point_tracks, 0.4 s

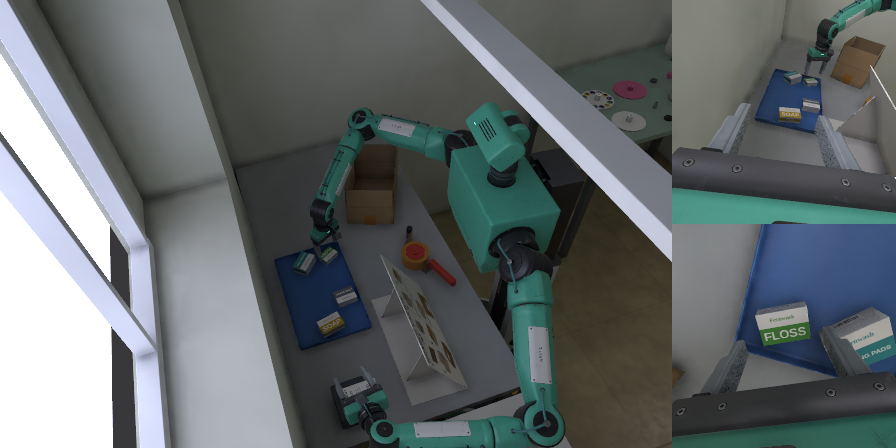R -36 87 2003, 8 66 75, -68 59 -44, 81. L 39 412 1373, -36 -48 80, 92 -34 21, 70. Base. Camera 1635, -8 -66 -75
0: (322.9, 225.2, 1.913)
1: (334.6, 237.4, 2.025)
2: (316.8, 253.1, 1.980)
10: (367.9, 410.5, 1.277)
11: (364.6, 369.4, 1.383)
12: (334.2, 382.9, 1.364)
base: (0.000, 0.000, 0.000)

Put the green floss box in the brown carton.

0: (324.0, 234.4, 1.954)
1: (335.5, 245.8, 2.067)
2: (318.2, 261.5, 2.022)
10: (367.7, 410.6, 1.277)
11: (364.4, 369.4, 1.383)
12: (334.0, 383.0, 1.364)
